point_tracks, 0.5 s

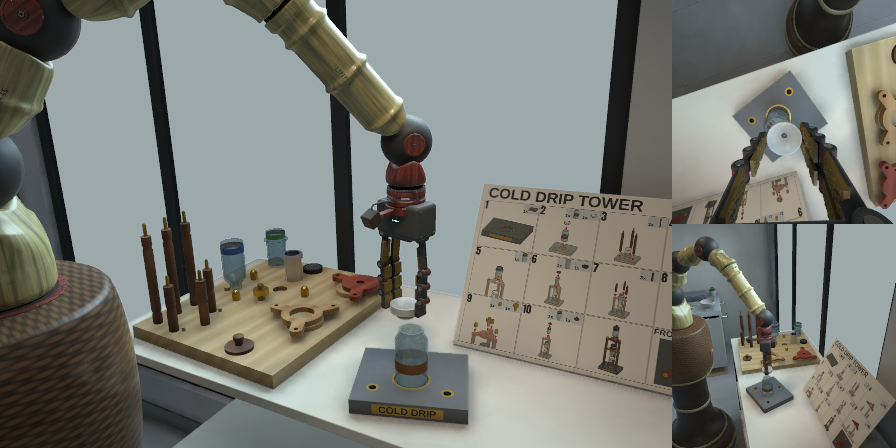R 121 132 998, 3 95 30, -68 -20 71, 52. Base. Camera 1403, -4 -96 -29
0: (404.9, 233.3, 0.962)
1: (420.8, 304.7, 0.973)
2: (389.3, 292.8, 1.024)
base: (0.000, 0.000, 0.000)

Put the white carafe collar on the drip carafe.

0: (411.2, 239.0, 0.953)
1: (425.1, 310.0, 0.967)
2: (397.7, 299.7, 1.010)
